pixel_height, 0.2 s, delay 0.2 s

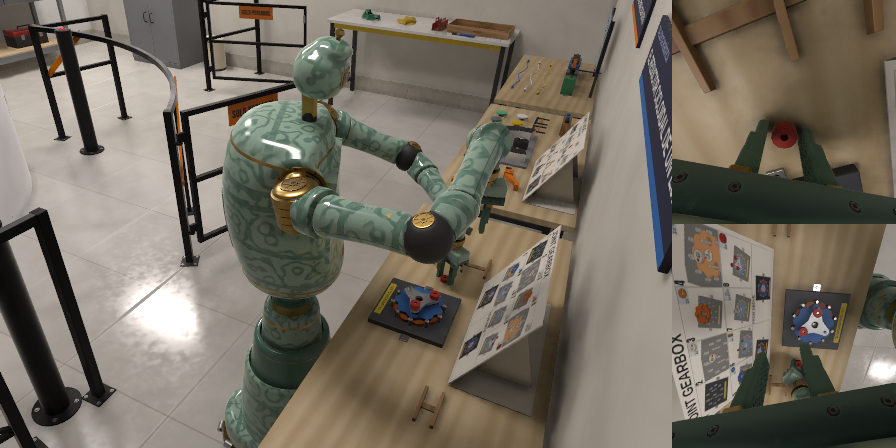R 334 623 972, 1 100 0, -99 1 15, 36. L 365 950 1193, 0 100 0, 54 0 -84, 36. Base. Camera 968, 2 54 84, 100 -4 0

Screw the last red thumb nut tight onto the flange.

R470225344 L445273028500500500464 B500500500
